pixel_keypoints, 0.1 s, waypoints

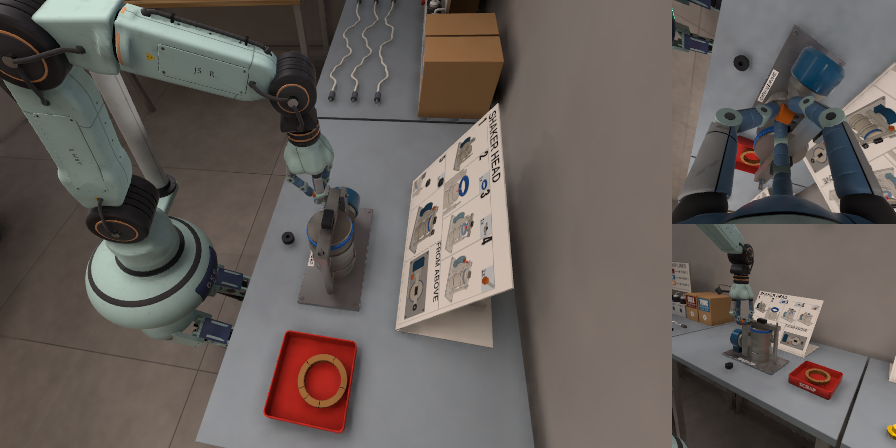R -41 -70 740, 10 58 81, 98 7 -18, 16, tips 0 -14 145, 17 4 149, -16 4 149. Camera 731, -9 -58 -81

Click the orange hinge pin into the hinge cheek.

R471387500475449498484451502t500501501i489500496m511500496
